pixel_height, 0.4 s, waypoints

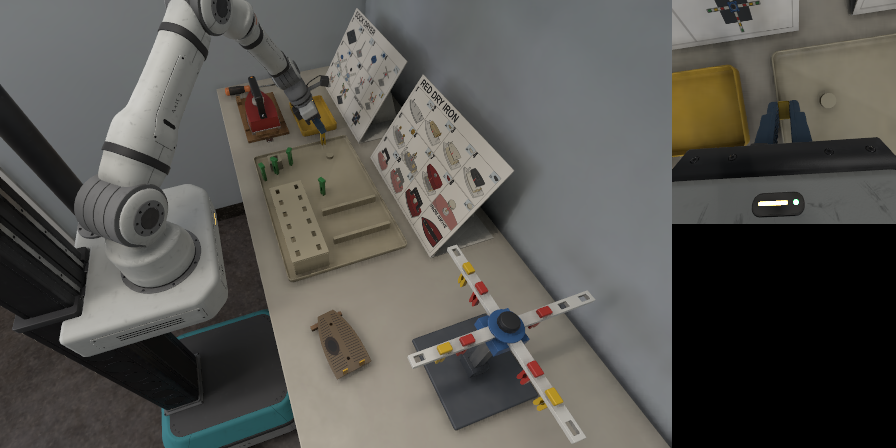R -75 736 990, 39 91 10, 27 -1 -96, 13. Base. Camera 811, -3 78 62, 100 4 0

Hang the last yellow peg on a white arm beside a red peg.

R342135129500500500487 B500500500
